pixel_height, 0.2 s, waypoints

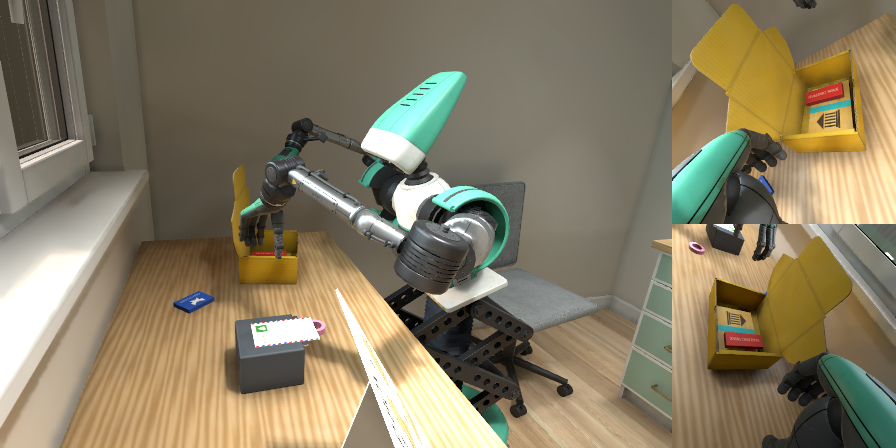R -152 316 1334, 1 100 0, -55 1 -84, 47, tips 15 16 124, 21 78 125, 4 78 126, -12 78 122, -27 80 110. L -142 348 889, 1 100 0, 62 -1 -79, 79, tips 15 0 125, 21 -94 125, 4 -94 125, -13 -94 122, -28 -94 107. Base. Camera 495, 1 31 95, 100 -5 0

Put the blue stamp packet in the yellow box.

R285188179500500500499t500500500i500500500l500500500 L249255138499485500499t500499500i500501500m500500500r500500500l500499500 B500500500
